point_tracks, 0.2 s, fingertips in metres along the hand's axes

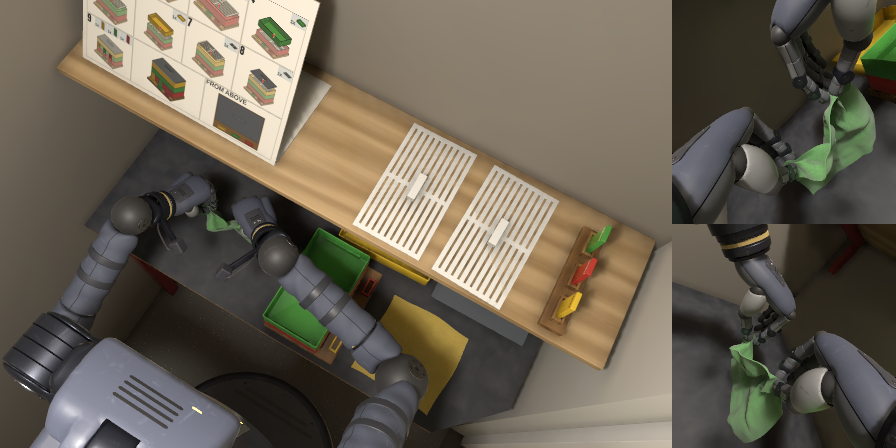R -189 -2 1284, -13 13 98, -44 -89 6, 0, tips 17 43 122, 20 57 125, 3 46 125, -12 47 122, -28 49 109. L -277 -40 1330, 12 21 97, -70 71 -6, 0, tips 15 -34 124, 21 -49 125, 4 -47 125, -13 -47 122, -27 -49 109. Base. Camera 2115, 3 -35 -94
0: (245.2, 213.6, 1.166)
1: (248.0, 226.3, 1.284)
2: (243.9, 217.8, 1.285)
3 thumb: (0.017, 0.043, 0.122)
4 index: (0.020, 0.057, 0.125)
5 middle: (0.003, 0.046, 0.125)
6 ring: (-0.012, 0.047, 0.122)
7 little: (-0.028, 0.049, 0.109)
10: (189.7, 190.8, 1.214)
11: (205.9, 208.1, 1.330)
12: (212.4, 201.6, 1.331)
13 thumb: (0.015, -0.034, 0.124)
14 index: (0.021, -0.049, 0.125)
15 middle: (0.004, -0.047, 0.125)
16 ring: (-0.013, -0.047, 0.122)
17 little: (-0.027, -0.049, 0.109)
base: (0.000, 0.000, 0.000)

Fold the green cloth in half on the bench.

0: (241.4, 214.4, 1.161)
1: (244.6, 227.5, 1.278)
2: (240.7, 219.0, 1.279)
3 thumb: (0.017, 0.055, 0.117)
4 index: (0.020, 0.048, 0.121)
5 middle: (0.004, 0.041, 0.122)
7 little: (-0.027, 0.050, 0.109)
10: (187.4, 188.5, 1.211)
11: (204.6, 206.1, 1.327)
12: (211.5, 200.0, 1.328)
13 thumb: (0.016, -0.042, 0.122)
14 index: (0.020, -0.044, 0.123)
15 middle: (0.004, -0.045, 0.124)
16 ring: (-0.013, -0.048, 0.122)
